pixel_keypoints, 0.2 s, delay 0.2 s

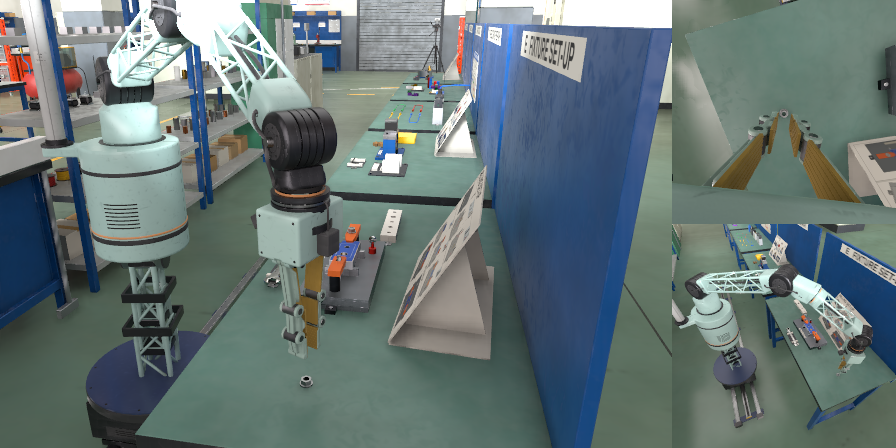R -53 191 907, 0 93 36, 55 -30 78, 23. Base. Camera 586, 0 -94 -35

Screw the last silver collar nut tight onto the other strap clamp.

R466588508461693505475674506
